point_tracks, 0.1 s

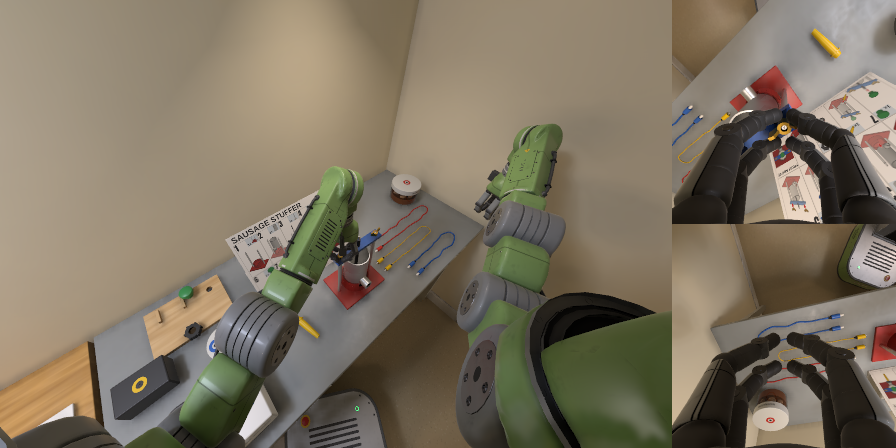R 506 -41 754, 0 66 75, -87 37 -33, 6, tips 18 -11 146, 18 11 147, -18 11 146, -18 -11 146. L 13 89 667, 0 66 75, -100 1 -1, 4, tips 19 10 146, 18 -10 147, -18 -10 147, -18 10 146. Base. Camera 817, 0 -66 -75
0: (506.0, 182.4, 0.664)
1: (488.0, 209.5, 0.758)
2: (482.9, 212.2, 0.749)
3: (0.018, -0.011, 0.146)
4: (0.018, 0.011, 0.147)
5: (-0.018, 0.011, 0.146)
6: (-0.018, -0.011, 0.146)
10: (339.8, 226.4, 0.578)
11: (335.4, 252.8, 0.667)
12: (343.3, 252.7, 0.667)
13: (0.019, 0.010, 0.146)
14: (0.018, -0.010, 0.147)
15: (-0.018, -0.010, 0.147)
16: (-0.018, 0.010, 0.146)
base: (0.000, 0.000, 0.000)

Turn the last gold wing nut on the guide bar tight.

0: (505.9, 182.4, 0.664)
1: (487.9, 209.5, 0.758)
2: (482.8, 212.2, 0.750)
5: (-0.018, 0.011, 0.147)
10: (339.8, 226.3, 0.578)
11: (335.7, 250.9, 0.672)
12: (342.9, 254.3, 0.664)
13: (0.018, 0.010, 0.146)
